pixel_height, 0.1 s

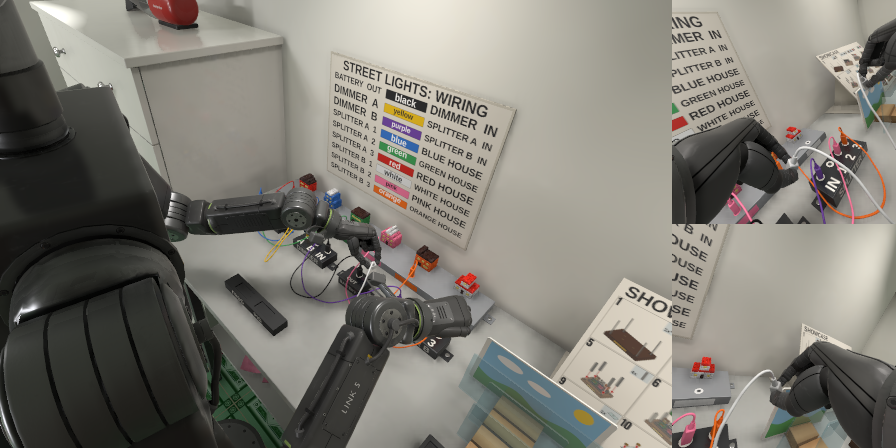R 234 529 412, 41 83 38, 89 -46 3, 1, tips 13 30 104, 14 50 105, 6 38 52, -8 36 47, -18 35 43. L 107 563 585, 42 87 -27, -89 34 -29, 2, tips 12 -28 104, 14 -48 106, 6 -38 53, -9 -36 47, -18 -35 43. Base. Camera 701, 3 62 79, 100 -5 0

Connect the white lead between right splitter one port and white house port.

R455296170525500498499t501509497i501491497m500499501r500499501l500500500 L389274138481506504498t501490497i502510497m500500500r500500500l500500500 B500500500
